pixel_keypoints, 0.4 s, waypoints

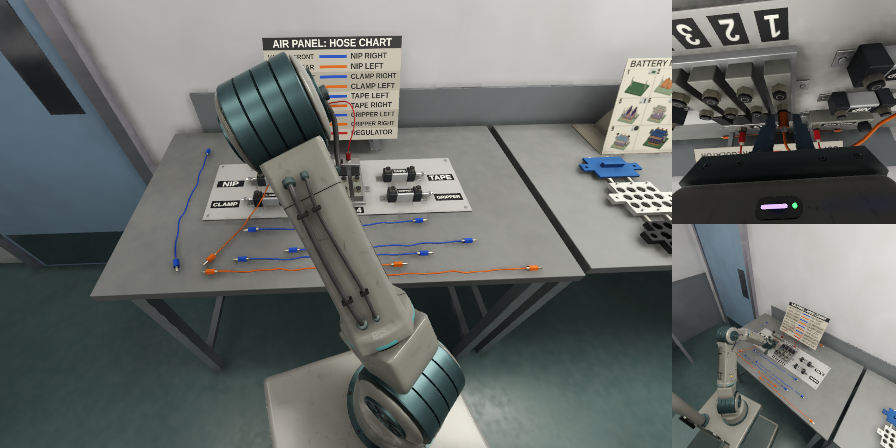R -57 -145 881, -2 -4 100, -100 4 -2, 24. Base. Camera 656, 0 -64 -77

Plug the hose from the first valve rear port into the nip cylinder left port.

R473417381486430398467431398 B500500500
